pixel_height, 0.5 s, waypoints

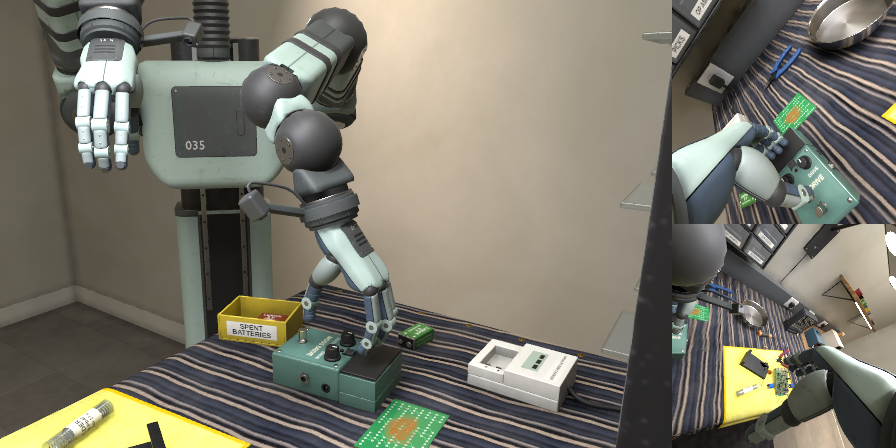R -219 84 588, 0 100 0, 17 0 -99, 81, tips 13 -10 103, 18 89 104, 3 90 105, -11 90 102. L 0 273 566, -27 96 13, -85 -29 45, 58, tips 13 -5 104, 18 -76 105, 3 -75 105, -10 -76 102. Camera 348, 0 26 96, 100 0 0

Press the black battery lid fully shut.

R124151265 L373349051503500506499t500500500i500502500m500500500r500500500
